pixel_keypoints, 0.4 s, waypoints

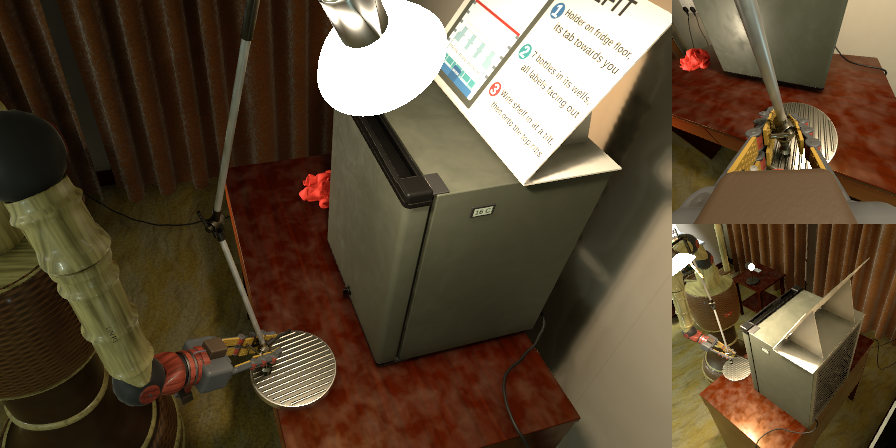R -134 252 1071, 68 -1 73, 61 56 -56, 26. Base. Camera 1780, 5 -72 -69

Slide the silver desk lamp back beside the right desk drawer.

R385701497423663507445707487 B500500500
